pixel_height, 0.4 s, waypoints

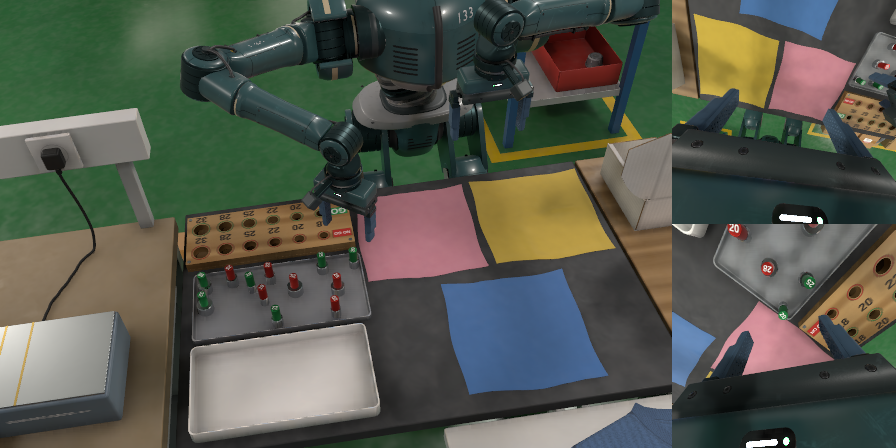R -47 968 935, 0 100 1, -86 -1 51, 86. L 215 783 984, 0 100 0, -99 0 -15, 110. Base. Camera 1097, -5 72 70, 100 7 0

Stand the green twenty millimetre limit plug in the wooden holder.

R352252043500500500454 L487126314 B500500500
